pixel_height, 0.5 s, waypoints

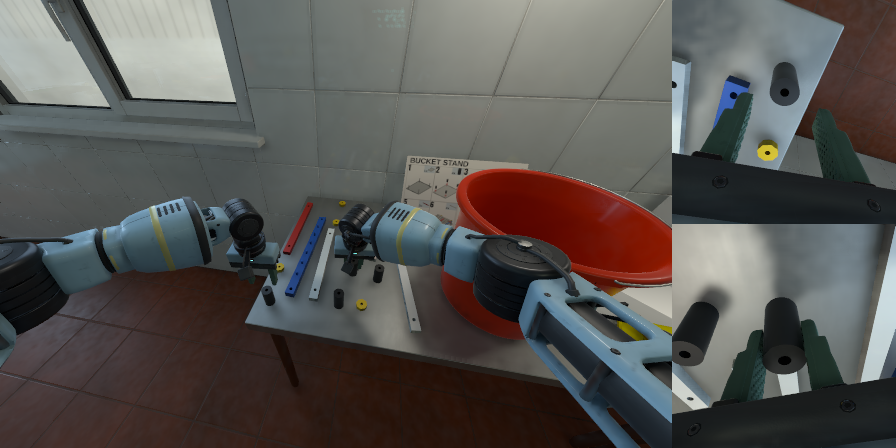R 54 546 457, 1 98 20, -100 0 7, 29. L -197 503 369, 0 100 0, -100 0 7, 52. Base. Head 0 40. Camera 613, 0 64 77, 100 0 0

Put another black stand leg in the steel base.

R354251145497500500490 L265289061 B500500500
